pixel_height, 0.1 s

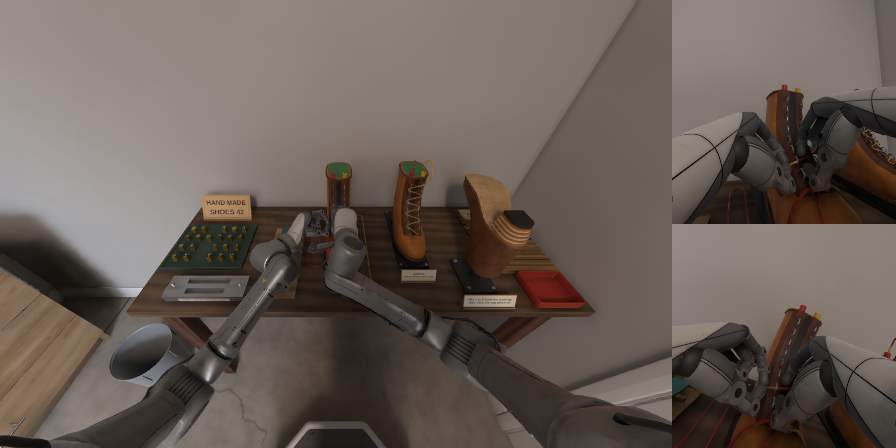R 4 507 558, -12 78 61, 16 -59 79, 8, tips 17 33 122, 18 67 124, 7 47 78, -11 43 71. L -25 514 561, 79 47 40, 3 63 -78, 0, tips 19 -44 122, 19 -58 123, 7 -48 70, -11 -46 61. Base. Head 0 42. Camera 618, 0 67 74, 100 0 0

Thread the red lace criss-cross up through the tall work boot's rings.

R336222122501498500494t500505499i501494498m499500498r500501497 L324224105500496506501t500496498i501504498m500500500r500500500 B500500500
